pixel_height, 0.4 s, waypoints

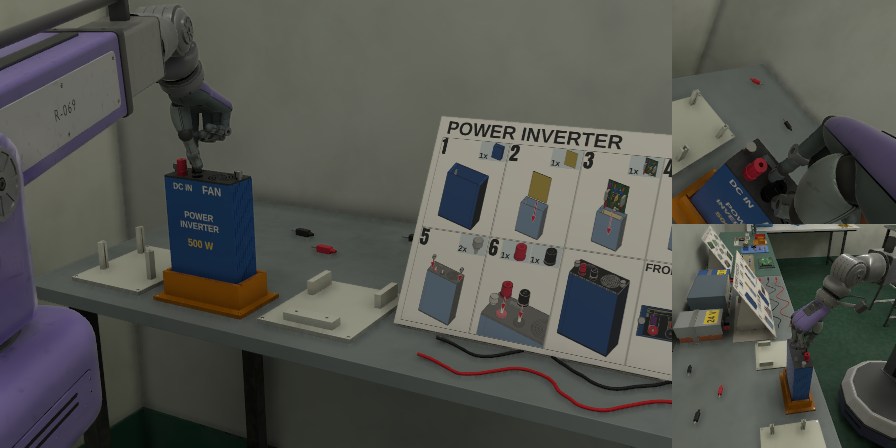R -219 313 1360, 0 100 0, 27 0 96, 0, tips 8 38 123, 24 58 122, 7 36 78, -8 30 73, -17 31 64. Base. Camera 535, -1 29 96, 100 2 0

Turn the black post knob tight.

R195158222500500500501t511513494i496491497m500499501r499501502l500500501 B500500500
